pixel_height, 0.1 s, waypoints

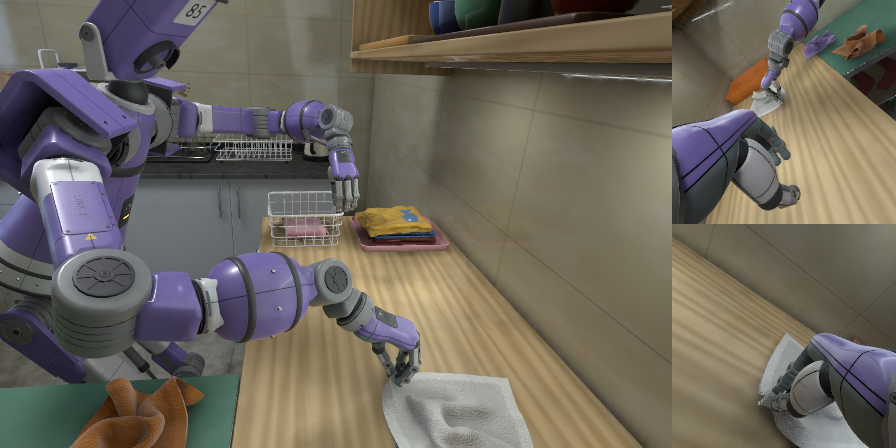R 124 490 530, 14 99 0, 99 -14 0, 0, tips 16 37 125, 22 52 126, 4 50 126, -13 47 122. L 18 335 939, 0 100 0, -26 0 96, 35, tips 15 -22 124, 21 -72 125, 4 -72 125, -13 -72 122. Base. Camera 528, 1 38 92, 100 -4 0

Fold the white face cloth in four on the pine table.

R395366038500500501500t505544474i497471485m501486492r500500500 L338203193t500500500i499500500m500499500r500501500 B500500500
